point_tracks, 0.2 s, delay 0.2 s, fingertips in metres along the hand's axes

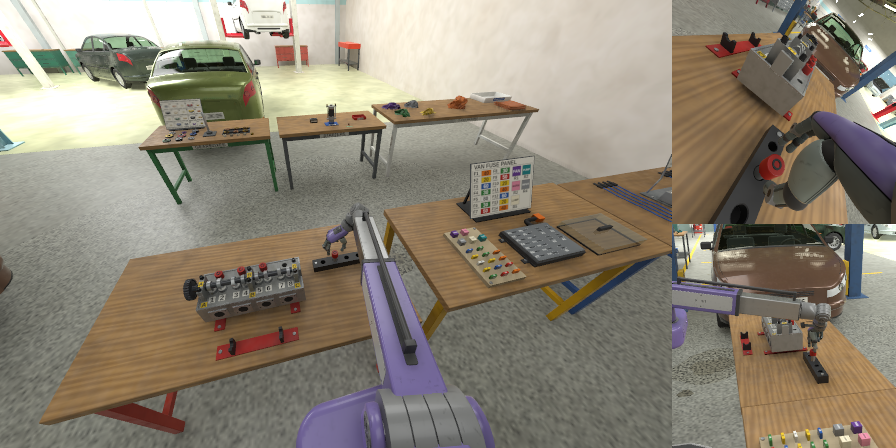R -4 125 1061, 0 75 67, -97 16 -18, 52, tips 15 14 122, 24 82 123, 6 80 123, -9 32 79, -18 32 70. Base. Camera 905, 0 -75 -67
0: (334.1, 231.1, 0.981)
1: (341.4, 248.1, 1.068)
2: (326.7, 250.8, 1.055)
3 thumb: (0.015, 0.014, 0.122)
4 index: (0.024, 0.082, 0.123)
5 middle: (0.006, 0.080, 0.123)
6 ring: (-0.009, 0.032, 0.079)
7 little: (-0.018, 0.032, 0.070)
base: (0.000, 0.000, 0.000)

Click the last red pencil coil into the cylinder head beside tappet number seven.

0: (333.9, 234.1, 0.994)
1: (338.7, 251.0, 1.078)
2: (329.3, 252.8, 1.070)
3 thumb: (0.015, 0.025, 0.122)
4 index: (0.024, 0.068, 0.123)
5 middle: (0.006, 0.062, 0.123)
6 ring: (-0.009, 0.031, 0.078)
